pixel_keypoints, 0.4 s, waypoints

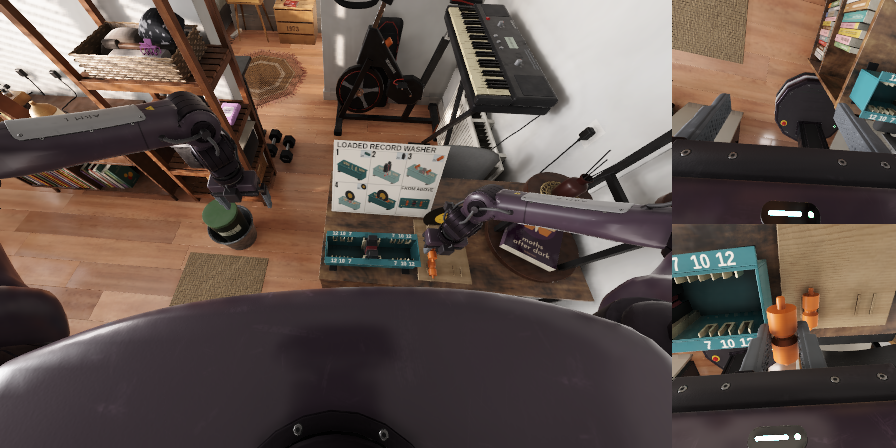R 322 88 752, 0 45 89, 100 5 -2, 27. L -255 -57 651, 0 45 89, 100 -4 2, 110. Base. Camera 1607, 0 -45 -89

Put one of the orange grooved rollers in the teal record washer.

R571504514557527512563527513 L395430501 B500500500
